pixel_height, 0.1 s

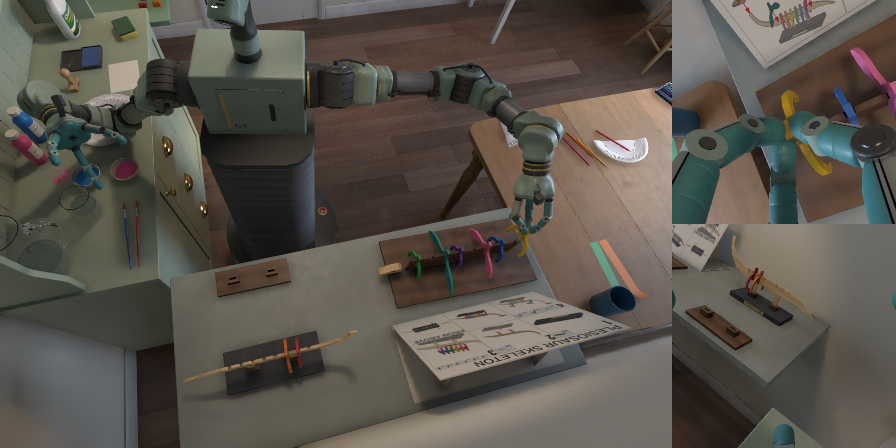R -536 756 512, 69 7 -72, -72 18 -67, 142, tips 0 -82 147, 71 41 147, -71 41 147. L 541 858 411, 13 75 -64, -98 0 -21, 2, tips 0 12 147, 5 -5 145, -7 -5 145. Base. Camera 1017, 4 90 43, 100 -5 0

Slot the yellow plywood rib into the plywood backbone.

R092161261 L539218221500500500498t500489494i491508494m510506494 B500500500
